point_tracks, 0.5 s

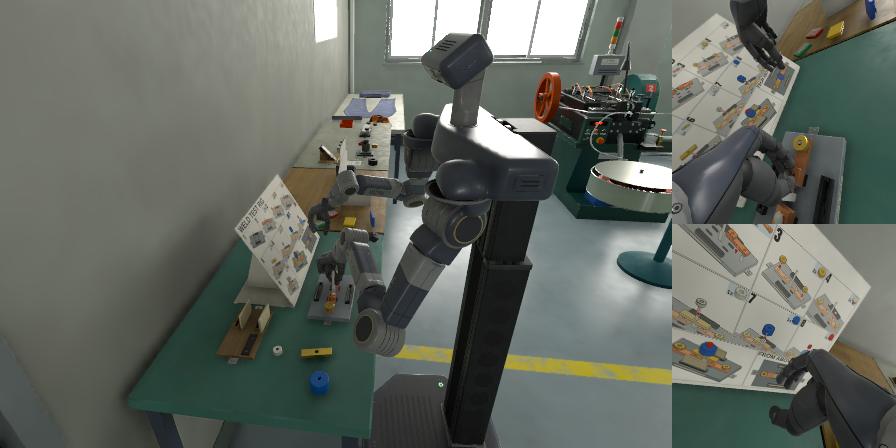R -60 24 1417, 2 88 47, -84 -24 49, 31, tips 15 24 124, 23 70 126, 6 70 126, -10 40 66, -21 39 59. L -5 181 1248, 0 88 47, 60 38 -71, 8, tips 14 -32 124, 24 -55 125, 7 -56 125, -10 -42 61, -21 -40 55. Base. Camera 805, -2 -88 -47
0: (317.8, 200.2, 1.361)
1: (324.8, 231.1, 1.405)
2: (313.6, 227.7, 1.430)
3: (0.015, 0.024, 0.124)
4: (0.023, 0.070, 0.126)
5: (0.006, 0.070, 0.126)
6: (-0.010, 0.040, 0.066)
7: (-0.021, 0.039, 0.059)
10: (333.3, 246.7, 1.191)
11: (336.1, 279.8, 1.238)
12: (331.0, 275.7, 1.258)
13: (0.014, -0.032, 0.124)
14: (0.024, -0.055, 0.125)
15: (0.007, -0.056, 0.125)
16: (-0.010, -0.042, 0.061)
17: (-0.021, -0.040, 0.055)
base: (0.000, 0.000, 0.000)

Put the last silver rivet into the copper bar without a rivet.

0: (317.8, 200.2, 1.360)
1: (324.8, 231.1, 1.404)
2: (313.6, 227.7, 1.430)
3: (0.015, 0.024, 0.125)
7: (-0.021, 0.039, 0.060)
10: (333.4, 247.8, 1.193)
11: (335.4, 280.2, 1.243)
12: (331.8, 277.3, 1.257)
13: (0.015, -0.037, 0.123)
14: (0.023, -0.053, 0.125)
15: (0.006, -0.053, 0.125)
16: (-0.010, -0.041, 0.060)
